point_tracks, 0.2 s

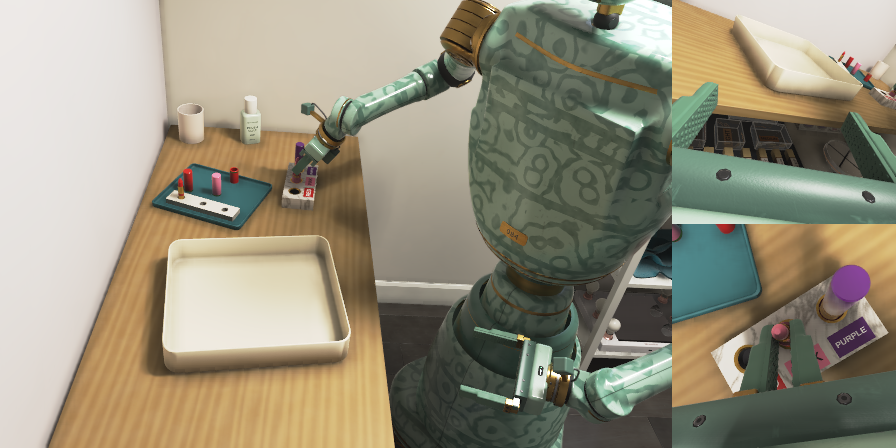R -92 -141 1584, -57 51 64, 39 -53 76, 12. L 234 234 1079, -94 -21 26, 33 -68 65, 110. Camera 904, 9 -80 -59
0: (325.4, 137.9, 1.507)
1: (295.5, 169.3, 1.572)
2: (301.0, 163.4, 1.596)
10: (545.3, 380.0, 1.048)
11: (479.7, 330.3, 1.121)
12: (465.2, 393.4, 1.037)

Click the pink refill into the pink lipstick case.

0: (324.8, 138.1, 1.509)
1: (294.0, 171.7, 1.567)
2: (302.4, 162.8, 1.605)
10: (544.2, 379.1, 1.048)
11: (478.7, 329.6, 1.122)
12: (464.1, 392.7, 1.037)
